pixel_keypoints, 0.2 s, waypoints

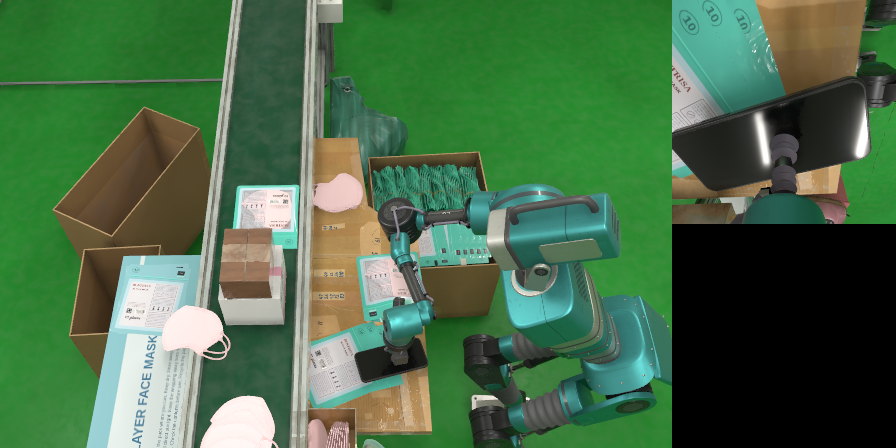R 142 317 1775, 2 57 82, 99 -15 8, 0. Camera 2363, -2 -57 -82

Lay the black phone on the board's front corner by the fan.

R567697487559732487568728487
